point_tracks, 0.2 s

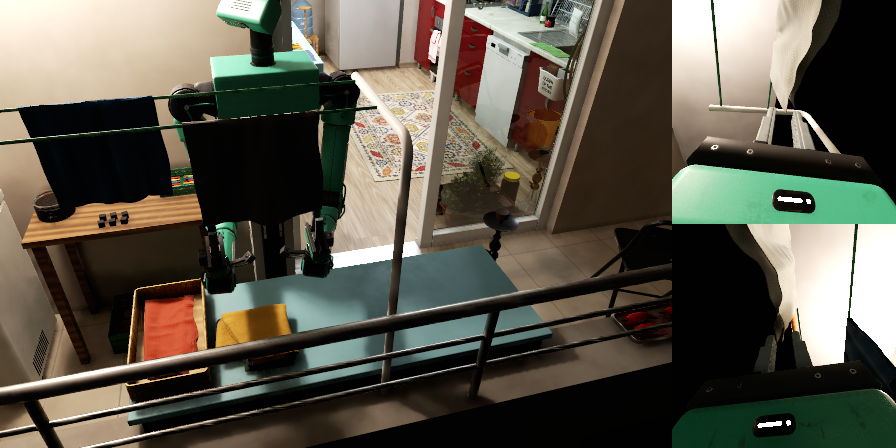R -314 19 1286, 6 -69 -72, -25 -71 66, 24. L -48 -17 1352, 6 -68 -74, 24 72 -65, 24. Base. Camera 2013, 1 -82 -58
0: (216.2, 260.5, 1.372)
1: (211.8, 236.7, 1.271)
2: (210.3, 224.2, 1.300)
10: (315.7, 245.4, 1.440)
11: (318.8, 222.4, 1.337)
12: (315.2, 210.7, 1.366)
base: (0.000, 0.000, 0.000)

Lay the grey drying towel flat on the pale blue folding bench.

0: (216.2, 260.1, 1.371)
1: (211.8, 236.2, 1.270)
2: (210.3, 223.7, 1.299)
10: (315.5, 245.0, 1.439)
11: (318.5, 221.9, 1.336)
12: (314.9, 210.2, 1.365)
